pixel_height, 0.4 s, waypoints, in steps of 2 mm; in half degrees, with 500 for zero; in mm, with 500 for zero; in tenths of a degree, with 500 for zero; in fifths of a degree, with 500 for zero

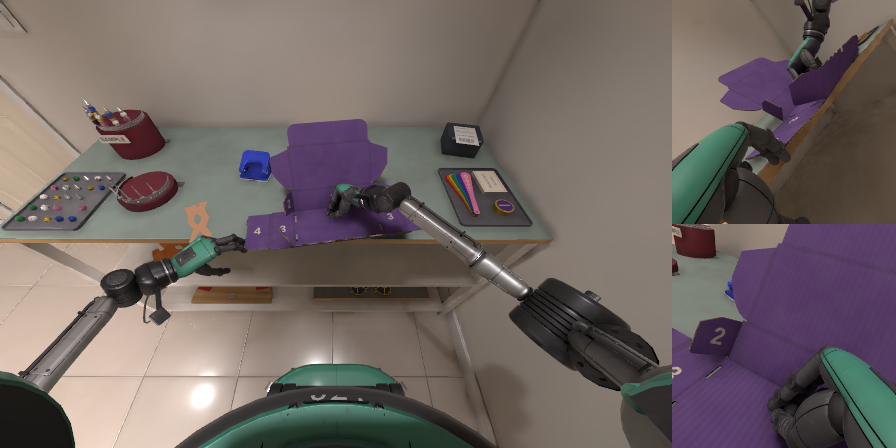R -13 503 432, -48 88 -4, -33 -13 94, 0, tips 15 38 121, 23 47 125, 5 45 121, -10 42 61, -22 40 55. L -275 537 297, 41 83 39, -59 56 -58, 63, tips 15 -6 124, 22 -80 125, 6 -86 125, -10 -40 66, -21 -39 59. Base. Head 0 46. Camera 1302, 0 79 61, 100 0 0

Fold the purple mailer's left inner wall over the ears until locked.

R331216391498500499500t499501499i500501500m500504504r500500499l501500500 L237241409494523506506t500500500i502488500m500499500r500500500l500500500 B500500500 E500500
